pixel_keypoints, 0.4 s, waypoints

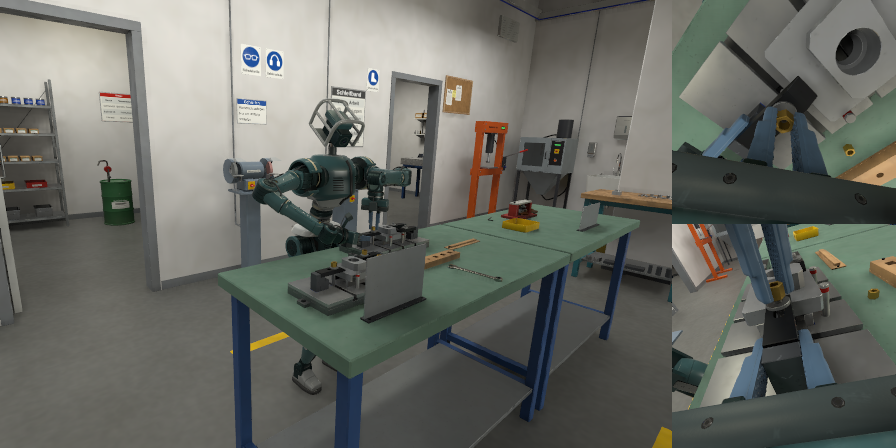R 120 57 1642, 73 8 68, 66 19 -73, 30. L 163 12 1668, -3 97 22, 95 10 -28, 16. Base. Camera 502, 3 -97 -23

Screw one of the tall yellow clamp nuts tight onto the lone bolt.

R507516500526518493529520507 L538462500542503499531502501 B500500500
